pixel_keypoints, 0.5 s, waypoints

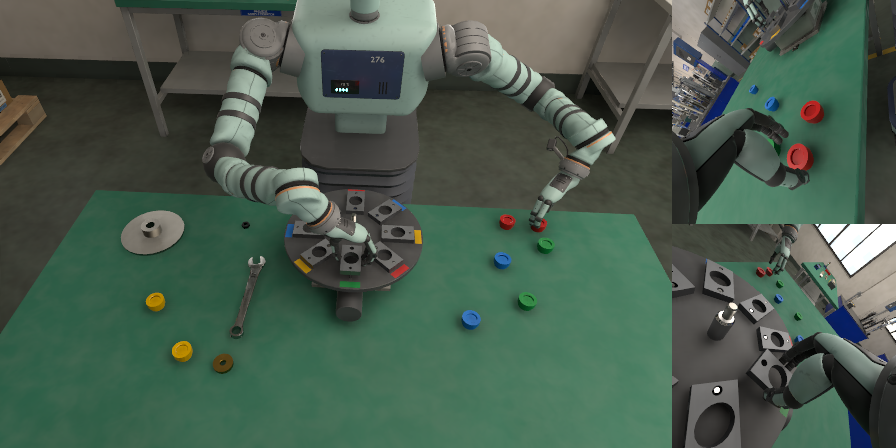R 31 66 939, 0 71 70, 100 5 -5, 35, tips 12 15 104, 17 62 105, 3 63 105. L 488 -20 1125, 0 71 70, 70 -51 51, 52, tips 13 -7 105, 18 -71 105, 3 -71 105. Base. Camera 822, -1 -71 -70

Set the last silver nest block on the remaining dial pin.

R515483500504547500524549500t501521495i500487497m501492498 L719427500t500500500i500499500m500500500 B500500500
